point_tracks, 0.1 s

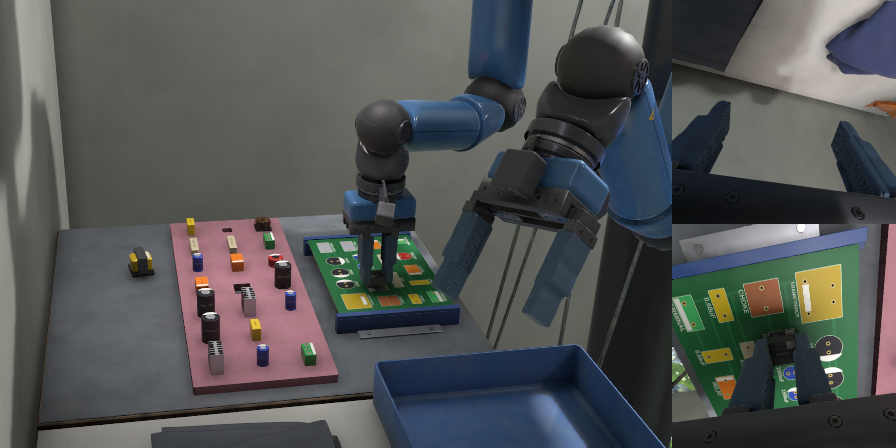R 59 70 1441, -3 91 41, -98 6 -21, 22. L 131 58 825, -46 87 -19, 61 15 -78, 94. Base. Camera 700, 3 -91 -41
0: (379.0, 195.1, 1.392)
1: (389.1, 270.0, 1.445)
2: (361.3, 272.2, 1.436)
10: (551.6, 168.9, 0.847)
11: (544.9, 307.3, 0.780)
12: (444.8, 279.3, 0.869)
base: (0.000, 0.000, 0.000)

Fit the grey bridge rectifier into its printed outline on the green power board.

0: (379.5, 199.0, 1.394)
1: (388.0, 273.8, 1.447)
2: (363.3, 275.7, 1.439)
10: (551.8, 168.9, 0.847)
11: (544.8, 307.3, 0.780)
12: (444.8, 279.2, 0.869)
